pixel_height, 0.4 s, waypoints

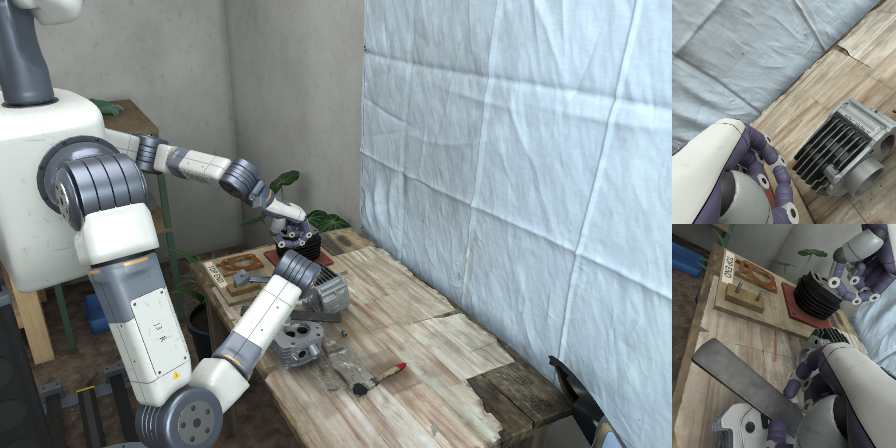R -109 685 994, -7 99 13, -6 -13 99, 13, tips 19 28 107, 18 65 108, 6 45 63, -10 43 56, -22 42 51. L -105 615 1178, 4 100 3, -94 5 -35, 0, tips 17 -39 106, 20 -51 108, 7 -44 68, -10 -41 61, -21 -40 55. Base. Camera 764, 0 42 91, 100 0 0

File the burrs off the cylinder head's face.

R312325068502500501487t502525485i505473481m500499500r500499500l501500501 L293247148500500500501t500499499i499502499m500500500r500500500l500500500
